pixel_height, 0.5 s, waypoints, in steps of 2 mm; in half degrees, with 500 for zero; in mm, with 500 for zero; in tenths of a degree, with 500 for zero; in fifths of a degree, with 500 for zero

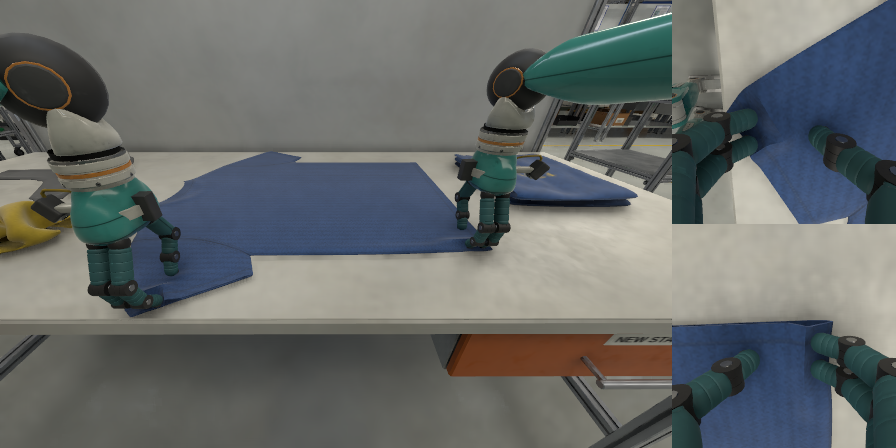R 243 244 364, 2 100 0, 1 0 -100, 39, tips 0 -27 144, 12 28 146, -12 28 145. L -246 243 240, 0 100 0, 1 0 100, 39, tips 0 28 144, 12 -28 146, -12 -28 146. Base. Head 0 32. Camera 1060, 0 53 85, 100 0 0

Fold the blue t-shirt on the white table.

R468232407500500500478t500510499i500489500m500490499 L158282407501500500479t500489499i500511499m500511499 B500500500
